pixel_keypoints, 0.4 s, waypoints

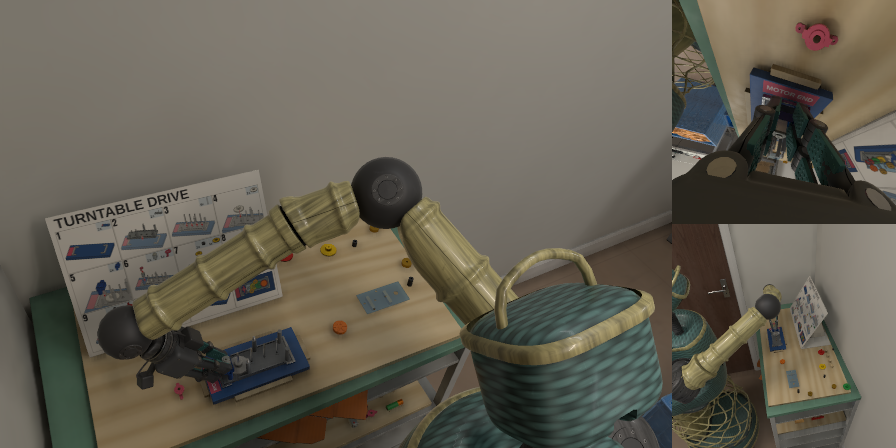R -238 277 1090, 46 43 78, -42 -67 62, 19. Camera 1059, 8 -70 -71

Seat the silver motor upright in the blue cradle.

R337684500382725495375692504
